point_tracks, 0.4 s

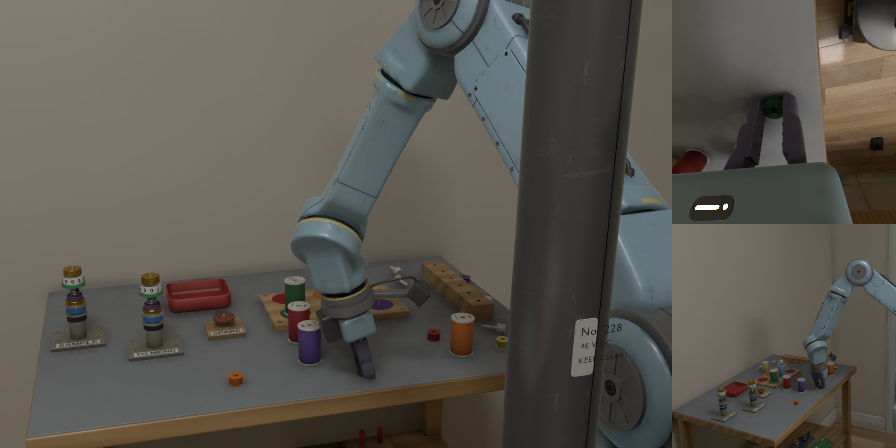R 40 188 1066, 25 91 34, 27 27 -92, 19. Base. Camera 1297, 0 -96 -28
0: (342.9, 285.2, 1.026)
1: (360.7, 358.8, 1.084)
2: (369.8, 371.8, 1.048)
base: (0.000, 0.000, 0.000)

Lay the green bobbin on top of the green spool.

0: (341.9, 277.4, 1.026)
1: (360.1, 352.0, 1.083)
2: (368.3, 363.5, 1.050)
